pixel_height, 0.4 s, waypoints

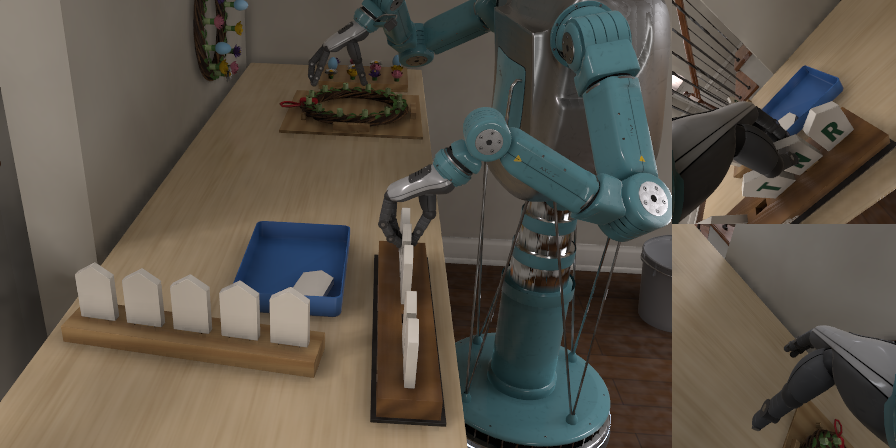R 17 455 1664, 0 100 0, -100 0 -7, 96, tips 15 -12 123, 21 106 124, 4 106 125. L 128 551 1059, -3 100 -1, 99 3 -11, 7, tips 16 -34 123, 22 -56 125, 6 -56 125. Base. Camera 658, 1 45 89, 100 -2 0

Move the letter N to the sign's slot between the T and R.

R338080203 L404246090500500500493t503461479i497522489m498520489 B500500500
